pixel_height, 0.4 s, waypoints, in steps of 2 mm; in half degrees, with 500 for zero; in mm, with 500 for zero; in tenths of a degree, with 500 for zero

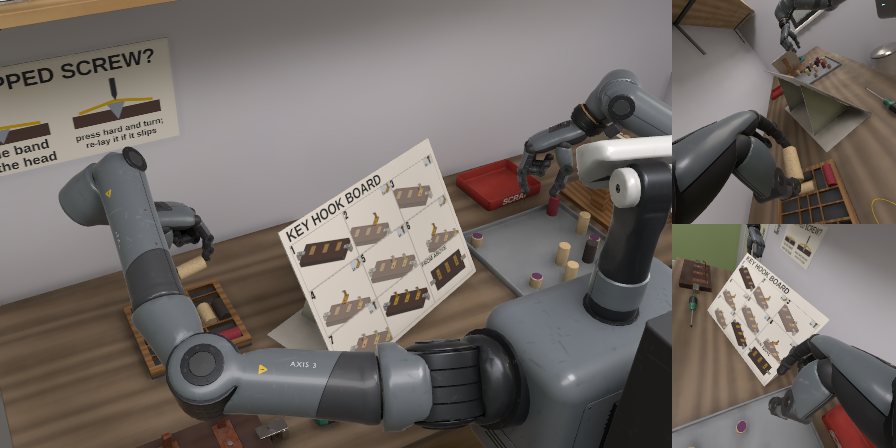R 393 801 1202, -4 98 -18, -96 1 29, 20, tips 17 21 123, 26 71 125, 6 44 75, -13 40 66. L -239 821 1002, 14 99 7, -75 15 -65, 29, tips 16 -15 124, 26 -75 125, 6 -45 64, -14 -43 57. Base. Camera 1793, 1 60 80, 100 -1 0

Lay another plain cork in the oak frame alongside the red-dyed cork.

R575240436520478497499t500500500i499499500m500500500r500500500 L162325426492508515485t501489499i499511498m500500500r500500500 B500500500
